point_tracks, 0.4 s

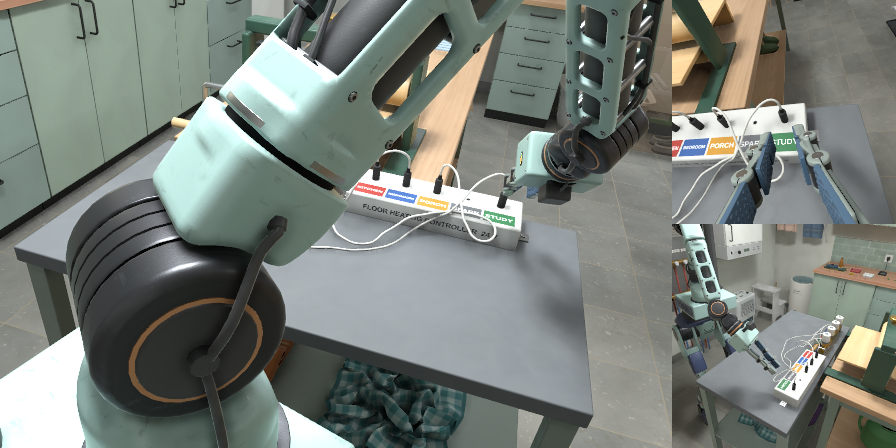R 294 -58 872, 3 14 99, 99 13 -5, 25. Base. Camera 538, 8 -83 -55
0: (548.7, 167.9, 0.754)
1: (507.5, 184.5, 0.873)
2: (536.2, 188.0, 0.871)
base: (0.000, 0.000, 0.000)

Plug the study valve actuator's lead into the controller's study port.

0: (555.2, 164.2, 0.731)
1: (511.5, 181.9, 0.851)
2: (540.9, 185.6, 0.849)
